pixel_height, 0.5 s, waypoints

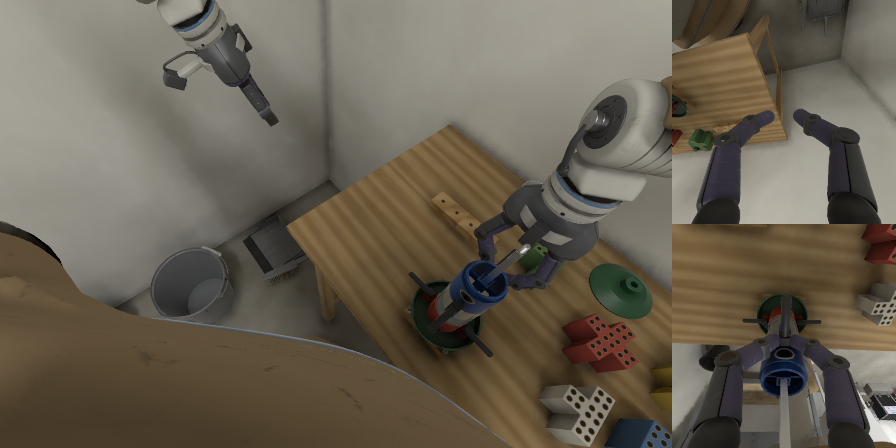R 222 407 162, -7 99 -9, 62 -3 -78, 8, tips 0 -12 145, 0 13 146. L -115 360 425, 30 94 16, -45 0 89, 21, tips 0 19 146, 0 -19 146. Base. Head 23 60. Camera 592, 0 87 50, 100 0 0

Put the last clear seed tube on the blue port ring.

R496268184500500500511t500494500i500505500 L266109232t500500500i500499500 B500500500
